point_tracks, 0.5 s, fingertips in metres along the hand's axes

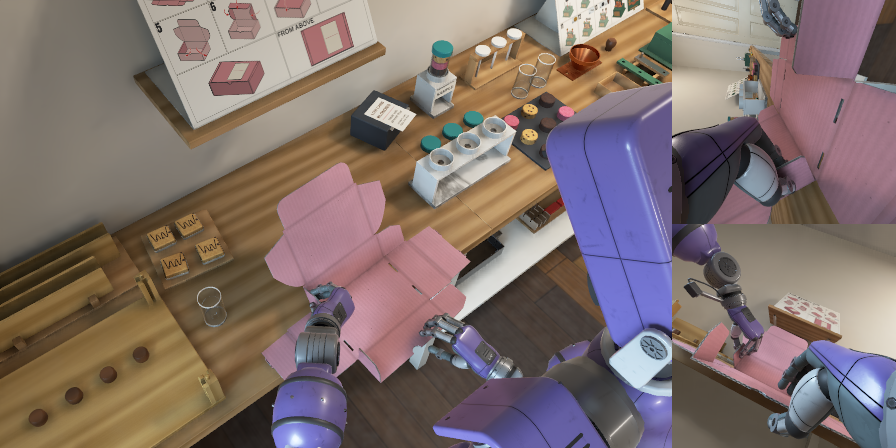R 197 244 1203, -69 -4 72, -37 -83 -41, 34, tips 15 22 124, 21 71 125, 4 71 125, -12 72 122. L -35 165 1200, -47 -9 88, -79 48 -37, 0, tips 15 -35 124, 21 -47 124, 3 -47 125, -12 -47 121. Base. Camera 1121, 2 -59 -81
0: (479.4, 351.5, 1.117)
1: (433.2, 349.2, 1.214)
2: (425.4, 330.0, 1.192)
3 thumb: (0.015, 0.022, 0.124)
4 index: (0.021, 0.071, 0.125)
5 middle: (0.004, 0.071, 0.125)
6 ring: (-0.012, 0.072, 0.122)
10: (346.6, 315.6, 1.095)
11: (314.5, 304.7, 1.196)
12: (322.2, 299.5, 1.204)
13 thumb: (0.015, -0.035, 0.124)
14 index: (0.021, -0.047, 0.124)
15 middle: (0.003, -0.047, 0.125)
16 ring: (-0.012, -0.047, 0.121)
base: (0.000, 0.000, 0.000)

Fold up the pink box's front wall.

0: (469.1, 348.7, 1.117)
1: (426.1, 344.7, 1.219)
2: (418.0, 325.4, 1.198)
5 middle: (0.004, 0.072, 0.125)
6 ring: (-0.012, 0.073, 0.122)
10: (346.3, 316.9, 1.098)
11: (314.3, 306.1, 1.200)
12: (322.0, 301.0, 1.207)
13 thumb: (0.021, -0.073, 0.103)
14 index: (0.018, -0.024, 0.112)
15 middle: (0.005, -0.036, 0.118)
16 ring: (-0.011, -0.043, 0.119)
